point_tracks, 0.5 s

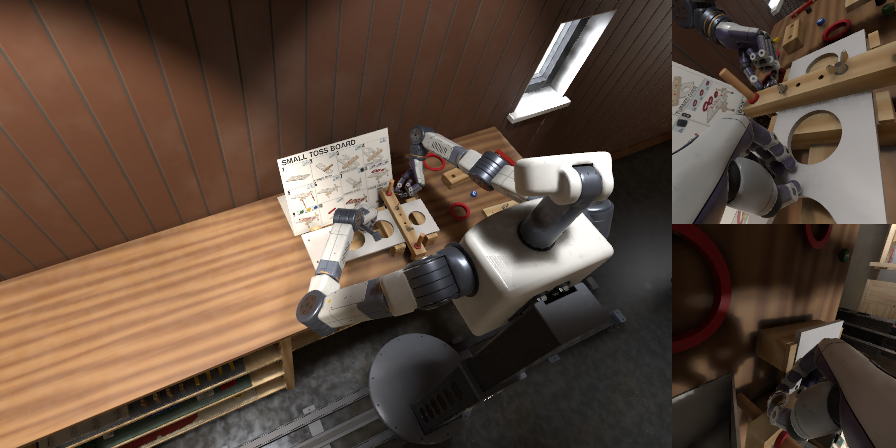R 244 -122 1627, -72 62 31, 66 75 3, 3, tips 16 34 124, 15 60 126, 6 44 74, -10 40 66, -21 39 60. L 110 12 1532, 1 47 88, -59 71 -37, 12, tips 16 -34 124, 21 -61 126, 4 -61 125, -13 -62 122, -27 -64 109. Base. Camera 1362, 6 -54 -84
0: (424.3, 169.7, 1.590)
1: (397.5, 188.5, 1.627)
2: (401.5, 193.1, 1.627)
3: (0.016, 0.034, 0.124)
4: (0.015, 0.060, 0.126)
5: (0.006, 0.044, 0.074)
6: (-0.010, 0.040, 0.066)
7: (-0.021, 0.039, 0.060)
10: (367.9, 209.6, 1.426)
11: (363.4, 229.7, 1.526)
12: (368.5, 223.1, 1.538)
13: (0.016, -0.034, 0.124)
14: (0.021, -0.061, 0.126)
15: (0.004, -0.061, 0.125)
16: (-0.013, -0.062, 0.122)
17: (-0.027, -0.064, 0.109)
base: (0.000, 0.000, 0.000)

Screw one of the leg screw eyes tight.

0: (424.5, 168.9, 1.594)
1: (398.1, 188.1, 1.630)
2: (401.8, 192.1, 1.633)
3: (0.017, 0.036, 0.124)
4: (0.014, 0.060, 0.125)
6: (-0.010, 0.040, 0.065)
10: (366.9, 213.1, 1.441)
11: (361.3, 234.3, 1.538)
12: (368.8, 225.1, 1.555)
13: (0.013, -0.019, 0.127)
14: (0.021, -0.061, 0.125)
15: (0.004, -0.061, 0.124)
